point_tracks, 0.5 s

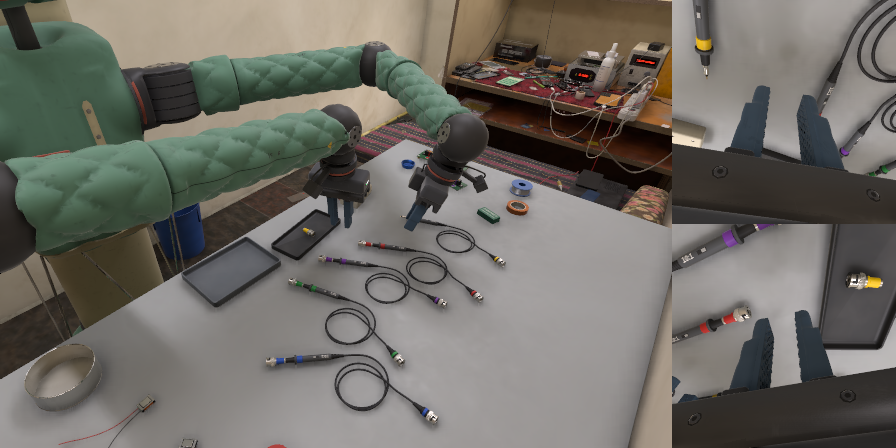R 11 -9 851, 5 75 66, -94 -20 29, 20. L 161 -8 868, -33 71 62, -25 57 -78, 24. Camera 563, 2 -80 -60
0: (337.8, 170.9, 0.773)
1: (349.2, 220.7, 0.846)
2: (331.4, 217.0, 0.857)
10: (438.0, 175.2, 0.793)
11: (409.5, 225.2, 0.851)
12: (411.8, 213.5, 0.885)

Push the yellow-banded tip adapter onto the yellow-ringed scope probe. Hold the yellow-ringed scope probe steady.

0: (336.2, 174.0, 0.769)
1: (328.3, 224.5, 0.842)
2: (325.2, 210.8, 0.868)
10: (458.3, 165.2, 0.841)
11: (428.5, 211.9, 0.901)
12: (431.2, 201.4, 0.935)
